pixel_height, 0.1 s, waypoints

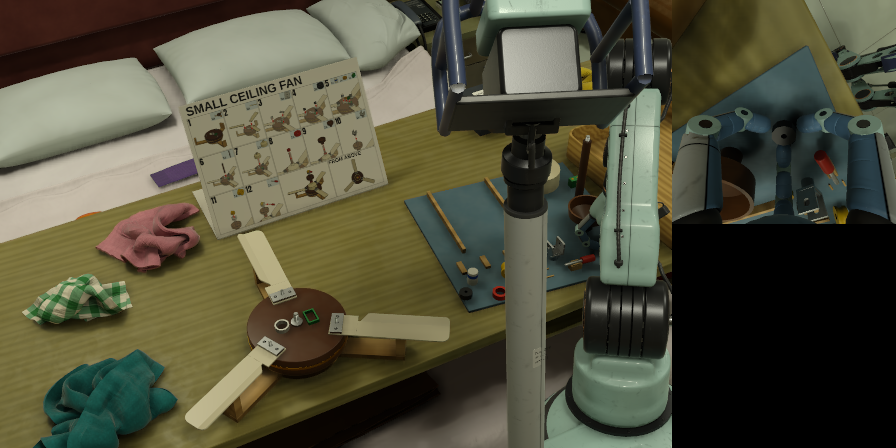R 495 1280 1366, 0 100 -1, -69 0 -72, 32, tips 0 -24 132, 21 12 133, -21 12 132. Base. Camera 1290, -4 65 76, 100 6 0

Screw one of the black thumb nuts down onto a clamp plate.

R606249010501501500491t500505500i496498500m504498500 B500500500
